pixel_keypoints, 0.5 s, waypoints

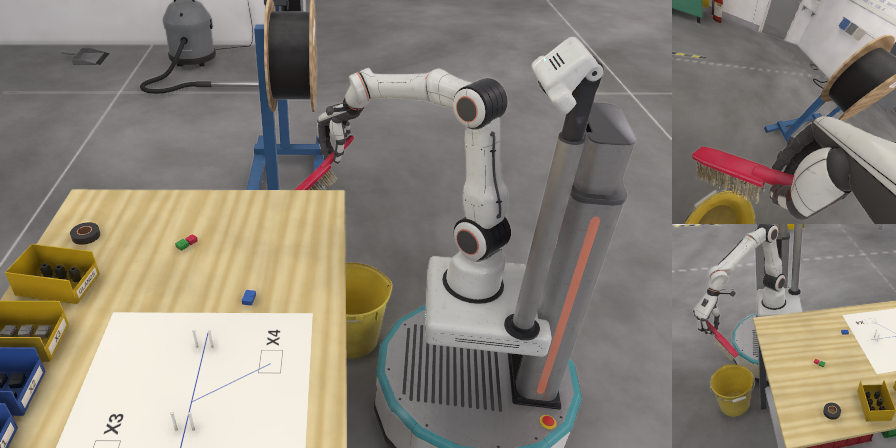R -10 -222 1938, 1 87 50, -58 -40 71, 16, tips 21 46 177, 34 83 179, 8 83 177, -14 61 79, -31 59 72. Camera 1774, 0 -80 -60

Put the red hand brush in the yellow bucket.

R502397534509446537506443532t505527491i497483494m499490496r500500500l501500500
